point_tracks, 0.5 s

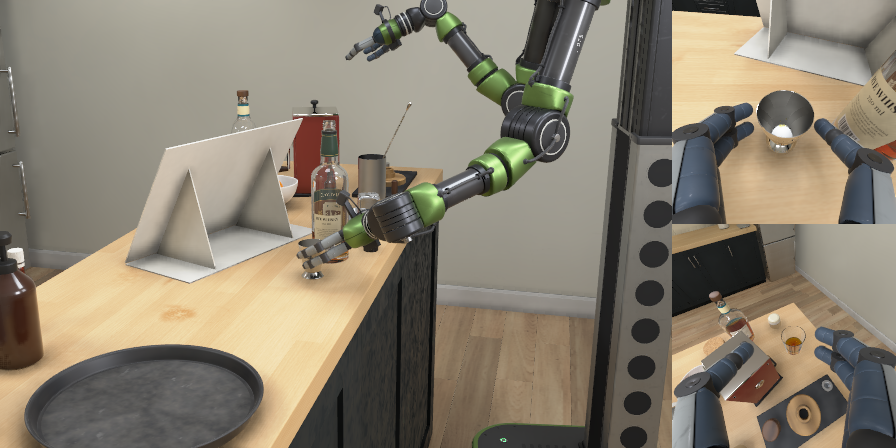R 67 -468 2232, -65 37 67, 64 -22 74, 67, tips 0 -43 145, 12 42 146, -12 42 146. L -40 56 1606, -80 39 46, 38 -27 88, 67, tips 0 43 145, 12 -42 147, -12 -41 146. Base. Camera 1491, -1 -96 -29
0: (389.4, 31.1, 2.151)
1: (349.5, 54.9, 2.200)
2: (368.9, 52.8, 2.264)
3: (0.000, -0.043, 0.145)
4: (0.012, 0.042, 0.146)
5: (-0.012, 0.042, 0.146)
10: (363.7, 227.7, 1.550)
11: (323.3, 244.6, 1.644)
12: (305.7, 257.9, 1.567)
13: (0.000, 0.043, 0.145)
14: (0.012, -0.042, 0.147)
15: (-0.012, -0.041, 0.146)
base: (0.000, 0.000, 0.000)

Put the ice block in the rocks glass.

0: (388.6, 35.0, 2.131)
1: (349.7, 61.8, 2.176)
2: (368.3, 58.7, 2.242)
4: (0.012, 0.041, 0.146)
5: (-0.012, 0.041, 0.146)
10: (373.5, 219.8, 1.538)
11: (332.3, 237.3, 1.632)
12: (314.8, 250.4, 1.555)
14: (0.012, -0.043, 0.147)
